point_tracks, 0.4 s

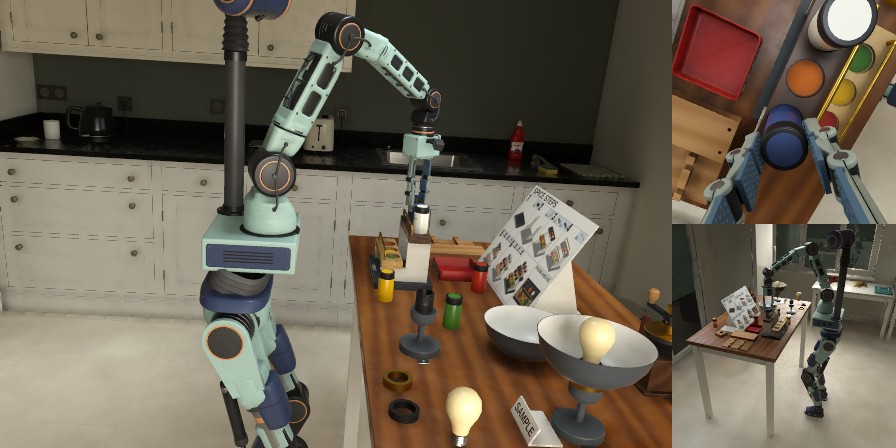R 233 -77 1700, -5 96 28, -76 14 -63, 40. Base. Camera 624, 6 -96 -29
0: (419.6, 155.3, 1.666)
1: (422.6, 195.2, 1.719)
2: (408.5, 197.7, 1.681)
base: (0.000, 0.000, 0.000)

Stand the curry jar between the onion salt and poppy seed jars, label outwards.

0: (419.8, 153.7, 1.664)
1: (423.8, 193.6, 1.720)
2: (407.6, 196.3, 1.676)
